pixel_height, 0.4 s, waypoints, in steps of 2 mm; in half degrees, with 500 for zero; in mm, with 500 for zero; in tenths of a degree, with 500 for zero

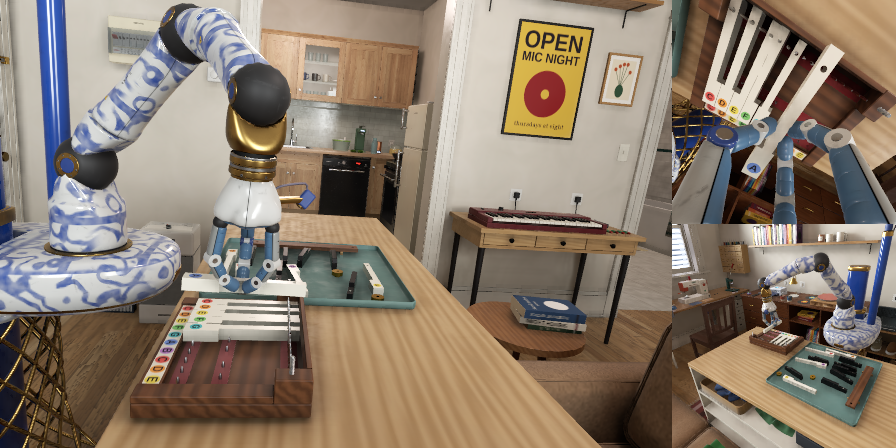R -113 220 580, -7 99 9, 13 10 -99, 11, tips 0 -17 147, 9 7 145, -10 7 145. Base. Camera 1209, 2 22 98, 100 -8 0

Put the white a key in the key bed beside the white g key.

R240301478500500500489t500506497i498495498m502497499 B500500500
